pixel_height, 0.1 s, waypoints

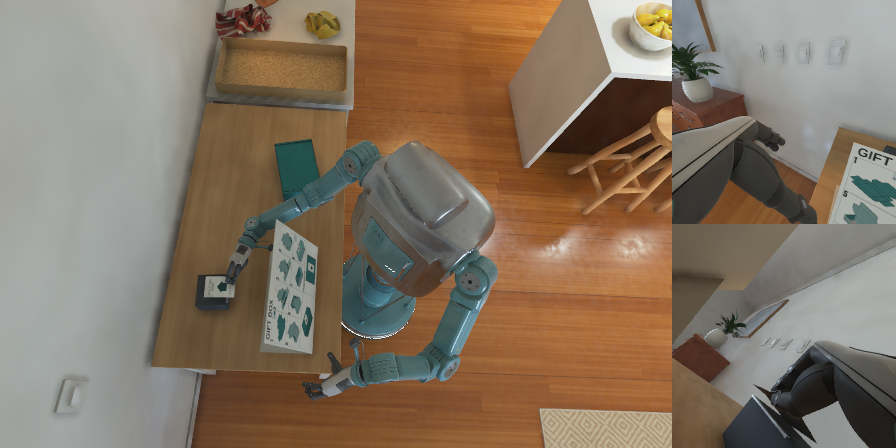R -291 1438 399, -32 53 -78, -20 -85 -50, 0, tips 14 39 124, 20 47 125, 4 52 125. L 25 1219 78, -46 80 39, 63 -3 78, 93, tips 15 7 124, 21 -101 126, 4 -101 125. Base. Camera 1544, 6 91 41, 100 -6 0

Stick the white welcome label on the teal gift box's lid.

R229267192500500499500t504518493i500490496m501494497 L318370325500500500499t500500500i500500500m500500500 B500500500
